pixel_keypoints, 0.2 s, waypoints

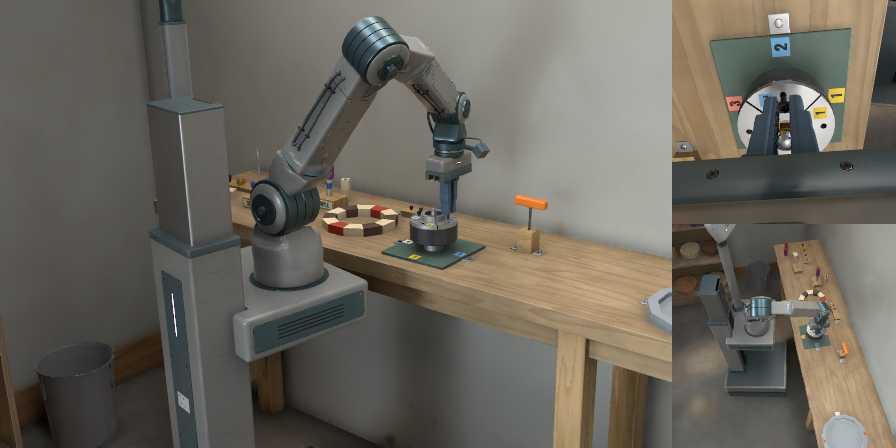R 247 -36 1972, 3 95 32, -66 26 -71, 9. Base. Camera 720, -4 -95 -32

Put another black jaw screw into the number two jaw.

R611400501613477500609480503 B500500500
